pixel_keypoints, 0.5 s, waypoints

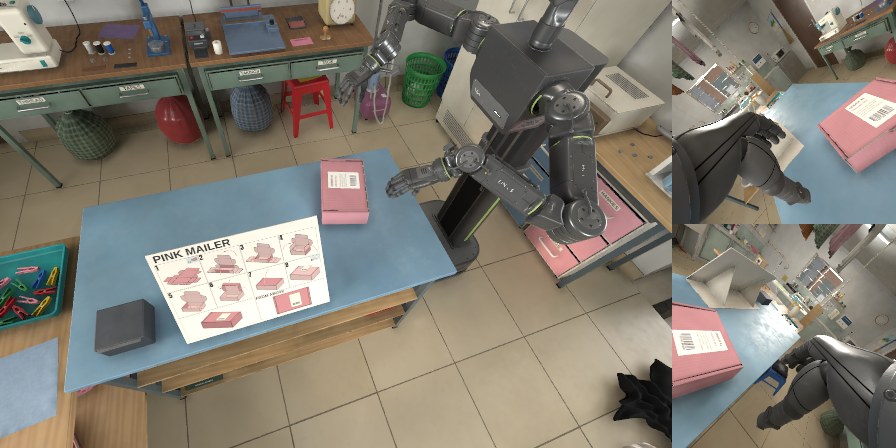R 56 -433 1112, -25 63 74, -80 30 -53, 69, tips 12 -3 105, 17 77 107, 3 80 105, -11 81 102, -23 80 90. L 190 -96 912, -29 52 81, 96 10 28, 70, tips 12 2 105, 18 -81 105, 3 -81 105, -11 -81 102, -22 -79 90. Base. Camera 1777, 6 -54 -84

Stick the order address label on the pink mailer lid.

R524263501522312499506315503t500500500i500504498m500500500r500500500l500501500 L584407500576452499551447502t500500500m500500500l499497498 B500500500
